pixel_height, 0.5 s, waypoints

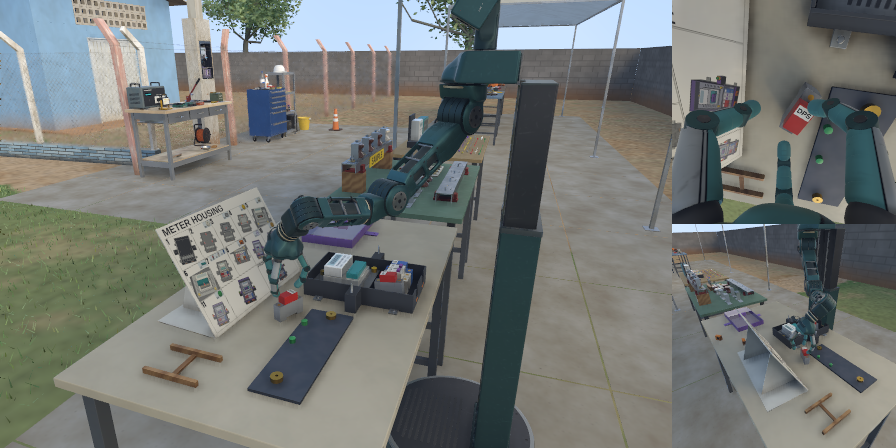R -145 557 1079, -10 99 9, 72 14 -68, 64, tips 0 -40 152, 35 20 153, -35 20 152. Base. Camera 646, 0 34 94, 100 0 0

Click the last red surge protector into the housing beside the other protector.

R283289071501500500501t500500500i501500500m500500500 B500500500
